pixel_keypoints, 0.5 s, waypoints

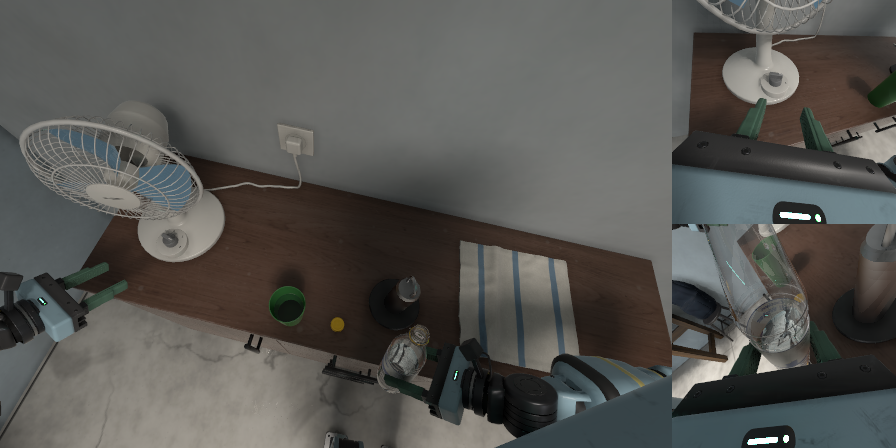R 117 261 587, -80 -5 59, 50 -60 63, 60. L -445 106 620, 48 -38 79, 79 57 -21, 48. Camera 745, 6 -44 -89

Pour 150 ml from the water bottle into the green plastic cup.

R672726554598705569612657529 L200633500286594500264563500
